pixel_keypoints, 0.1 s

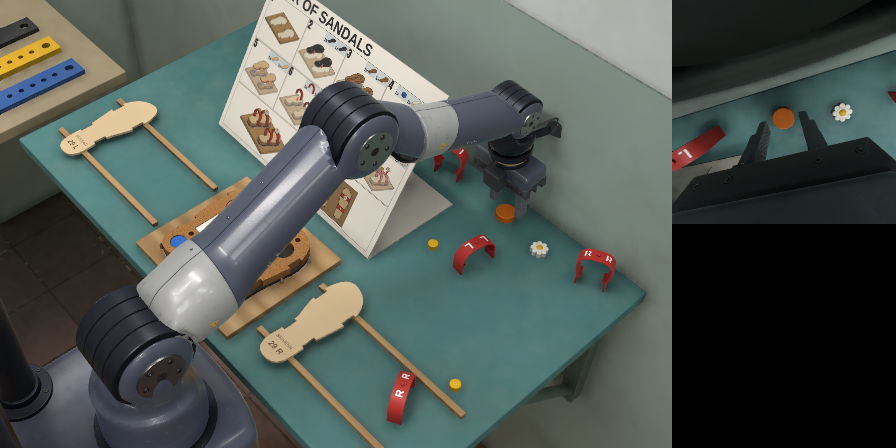R 285 -38 1557, 12 58 81, 66 56 -50, 44. Base. Camera 1176, 0 -67 -75

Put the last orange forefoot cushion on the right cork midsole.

R672396502657447502685479502 B500500500
